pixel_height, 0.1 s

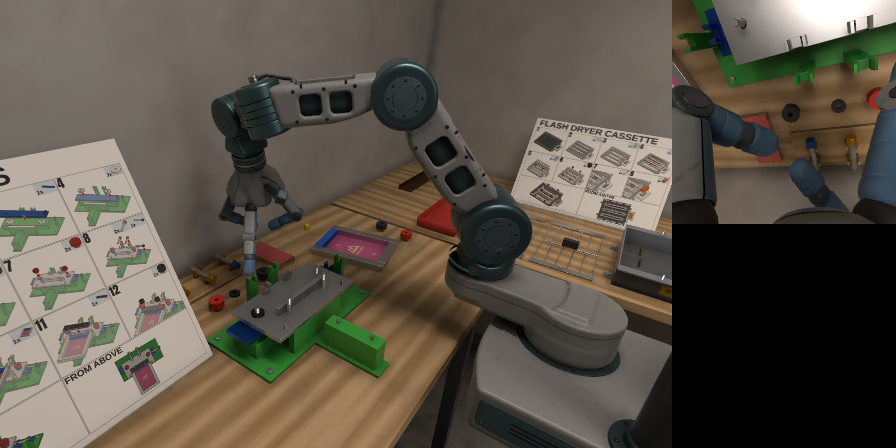R -126 411 775, 11 98 19, -99 10 10, 20, tips 0 -19 128, 124 0 139, 0 20 128, -124 0 139. Base. Camera 551, 2 44 90, 100 -5 0

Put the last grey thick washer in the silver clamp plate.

R267228122514532503499t500500500i500500500m500500500r500500500 B500500500
